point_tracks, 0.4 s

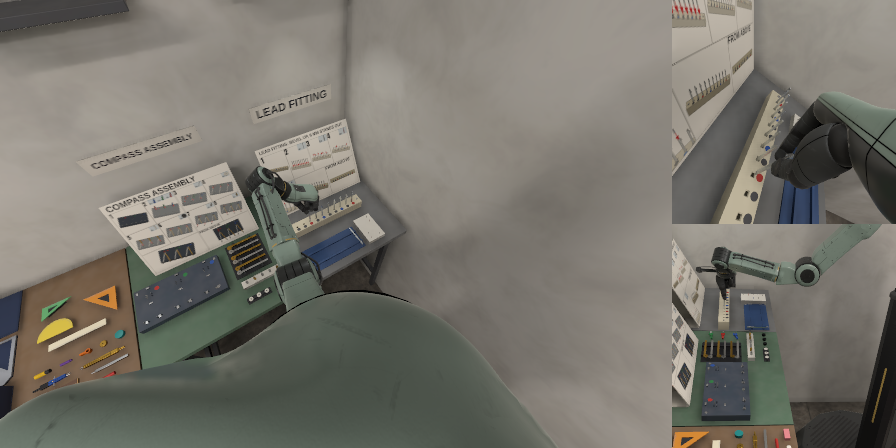R -108 -57 960, 9 59 80, 91 -38 18, 0, tips 19 46 149, 22 65 150, 8 54 76, -13 52 67. Base. Head 14 56. Camera 1689, 0 -56 -83
0: (301.8, 187.2, 0.864)
1: (305.4, 209.4, 0.959)
2: (310.1, 207.6, 0.962)
3: (0.019, 0.046, 0.149)
4: (0.022, 0.065, 0.150)
5: (0.008, 0.054, 0.076)
6: (-0.013, 0.052, 0.067)
base: (0.000, 0.000, 0.000)
head: (0.250, 0.980)

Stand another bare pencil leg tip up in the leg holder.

0: (302.0, 187.7, 0.867)
1: (305.6, 209.9, 0.962)
2: (310.3, 208.0, 0.965)
3: (0.022, 0.056, 0.146)
4: (0.024, 0.055, 0.147)
5: (0.008, 0.053, 0.076)
6: (-0.013, 0.051, 0.067)
